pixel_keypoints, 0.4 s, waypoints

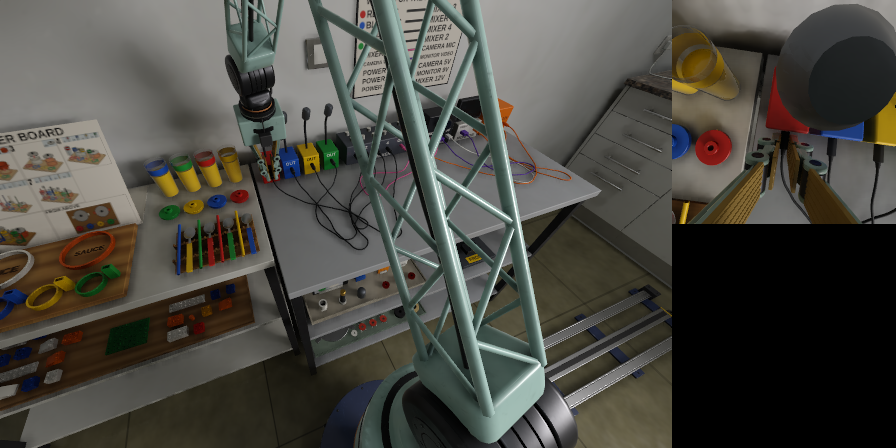R -219 -172 899, -7 51 85, 93 -27 24, 12. Base. Head -22 47. Camera 607, 0 -68 -74

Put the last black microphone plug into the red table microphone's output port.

R429381499428425497441421501 B500500500
